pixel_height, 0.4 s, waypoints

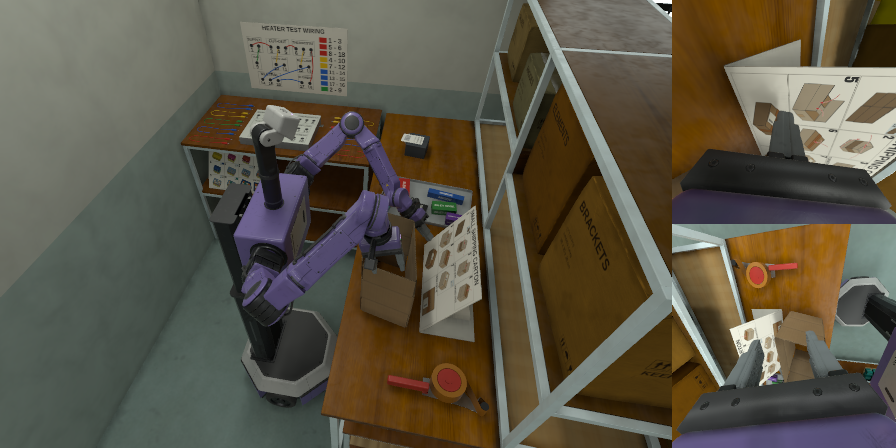R 123 785 608, 26 96 3, -96 26 8, 60. L 361 1160 1042, 63 66 -41, 55 -75 -36, 0. Base. Camera 1276, -1 72 69, 100 1 0

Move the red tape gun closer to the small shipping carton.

R401309352486446504500 L428236115 B500500500
